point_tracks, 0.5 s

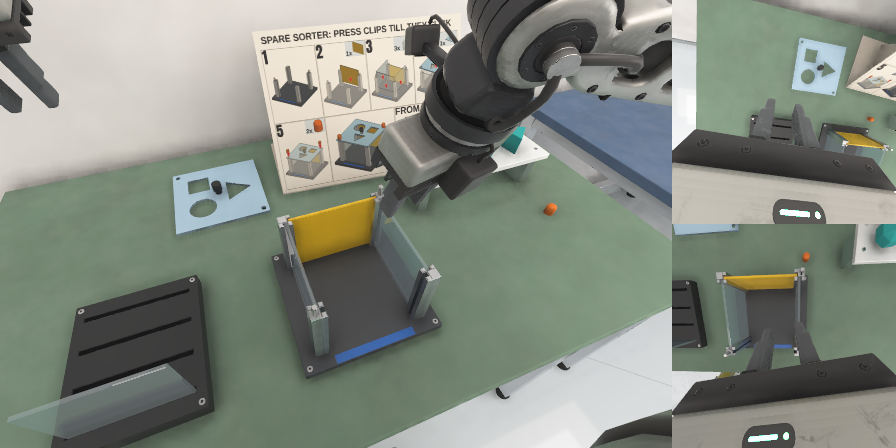R 77 -29 363, -16 42 89, 85 -40 34, 30. L -332 -138 344, -9 38 92, 96 -22 19, 25. Base. Head -14 48. Camera 460, 0 -67 -74
0: (455.4, 123.6, 0.256)
1: (385.2, 205.8, 0.355)
2: (419.3, 189.5, 0.372)
10: (-104.6, -28.6, 0.234)
11: (50.2, 91.7, 0.348)
12: (2.2, 98.0, 0.340)
base: (0.000, 0.000, 0.000)
head: (-0.245, 0.837)

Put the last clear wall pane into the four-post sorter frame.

0: (362.4, 166.8, 0.242)
1: (311.9, 252.4, 0.330)
2: (340.8, 223.6, 0.356)
10: (-105.0, -29.3, 0.234)
11: (50.0, 91.2, 0.348)
12: (2.0, 97.6, 0.340)
